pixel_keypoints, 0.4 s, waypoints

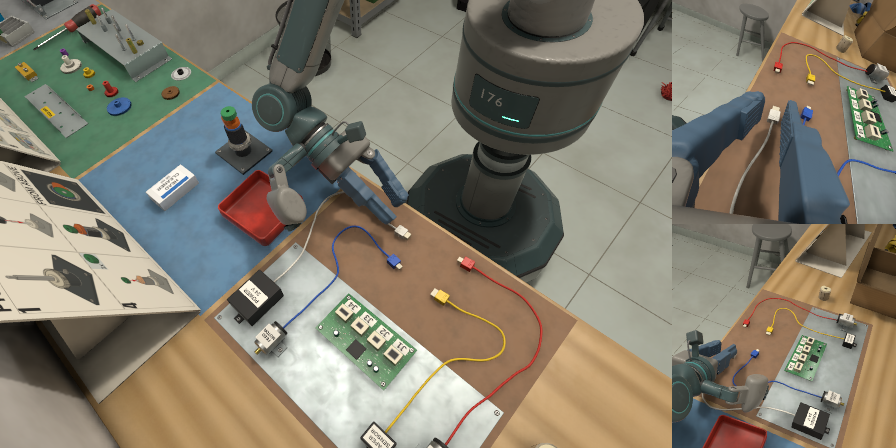R 86 -17 715, 70 71 5, -64 66 -39, 24. Camera 650, -9 -53 -84

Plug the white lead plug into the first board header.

R510430526567493525551519525
